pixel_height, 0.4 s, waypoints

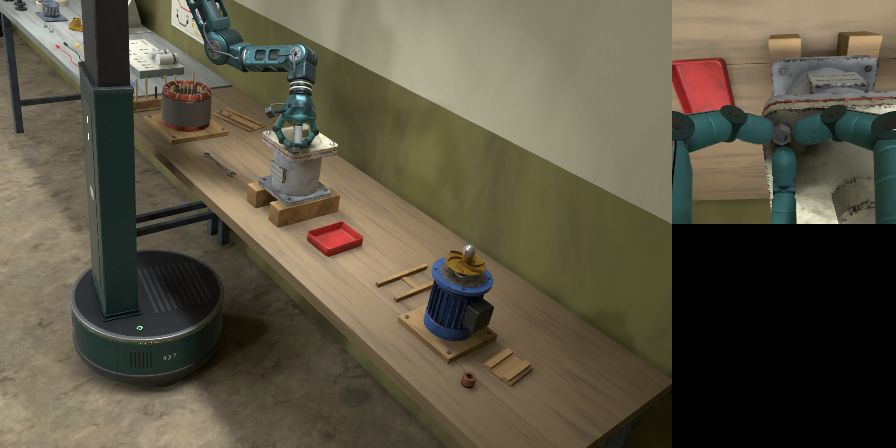R -11 757 1654, 0 100 1, -10 -1 99, 18, tips 0 -17 136, 15 8 136, -15 9 137. Base. Camera 986, 7 51 86, 99 -13 0

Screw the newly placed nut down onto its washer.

R294149229499436500501t500500500i500500500m500500500 B500500500
